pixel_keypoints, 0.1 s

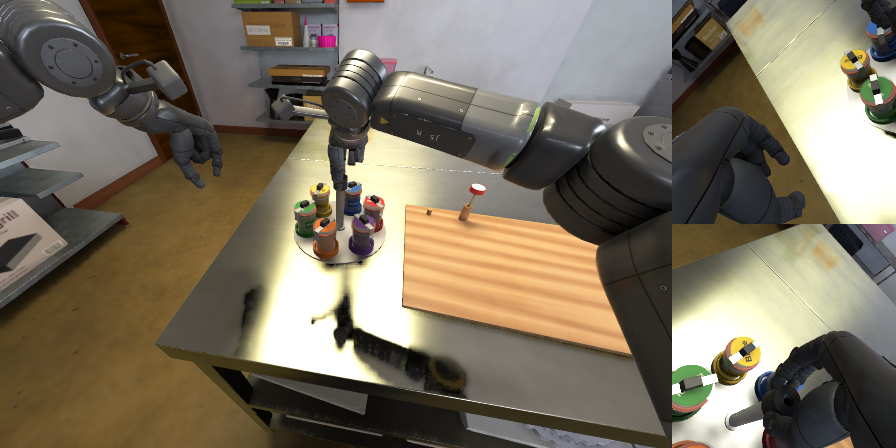R 6 -98 520, -1 75 66, -2 -66 75, 22, tips 16 28 124, 24 63 125, 6 67 126, -10 43 56, -22 42 51. L -237 -90 436, 0 76 65, -26 62 -74, 17, tips 15 -25 124, 15 -70 125, 6 -43 74, -10 -40 66, -22 -39 60. Base. Head 0 30. Camera 413, 0 -76 -65

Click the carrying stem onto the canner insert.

R503349497502437508501428488t501514497i498495499m500492498r500500500l501500500 L345321499366433504377421494t500500500i500501500m500500500r500500500l500500500 B500500500 E500499
